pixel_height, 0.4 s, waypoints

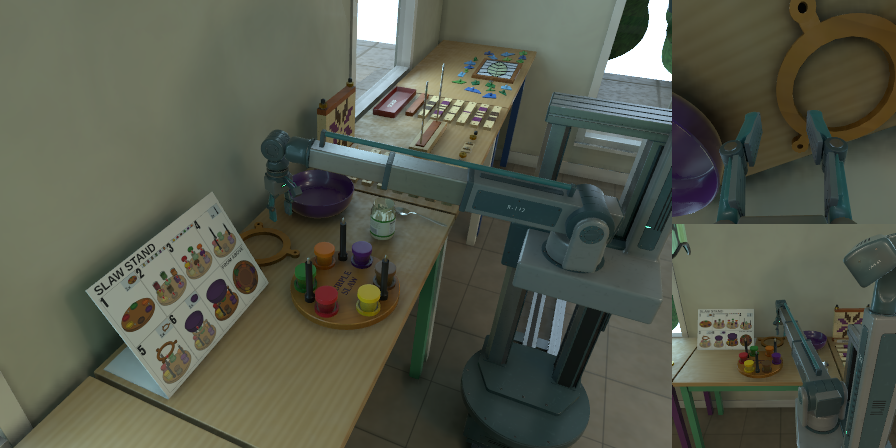R -165 876 1300, 0 100 0, -75 0 -66, 44. Base. Camera 971, 0 58 82, 100 0 0

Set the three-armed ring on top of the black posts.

R281233017 B500500500
